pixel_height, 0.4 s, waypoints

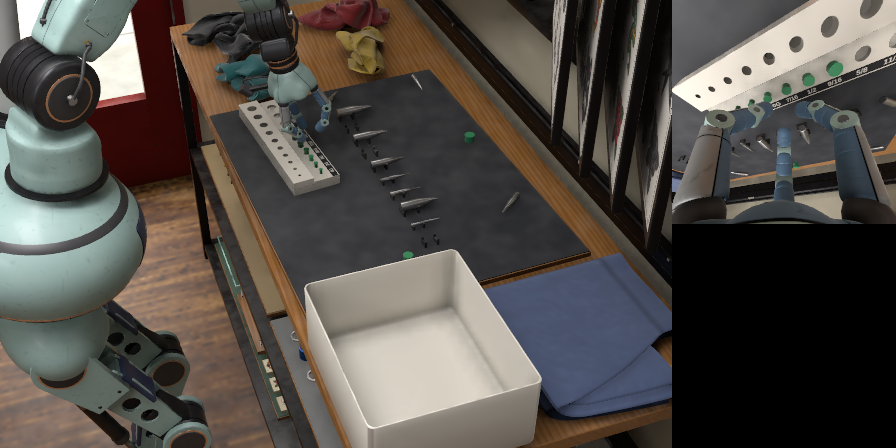R -93 1070 1662, 23 97 5, 50 -16 85, 30, tips 0 -23 147, 20 12 147, -20 12 147. Base. Camera 1151, -2 62 78, 100 3 0

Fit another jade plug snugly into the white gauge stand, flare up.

R345160090497501504501t500500500i500500500m499500500 B500500500
